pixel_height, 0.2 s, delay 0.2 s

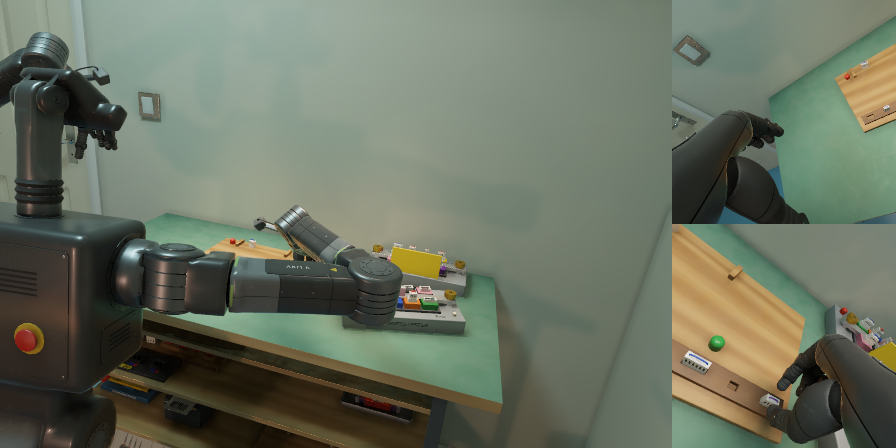R -34 542 1069, 2 100 6, 37 -7 93, 8, tips 15 31 124, 15 64 126, 6 43 74, -10 40 66, -21 39 59. L -530 238 1027, 0 100 0, -14 0 -99, 96, tips 15 12 123, 21 -106 124, 4 -106 125, -13 -107 122, -28 -104 102. Base. Camera 598, 3 34 94, 100 -9 0

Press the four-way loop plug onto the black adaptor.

R305277055500500500501t500500500i500499500m500500500r500500500l500501499 L095148361 B500500500
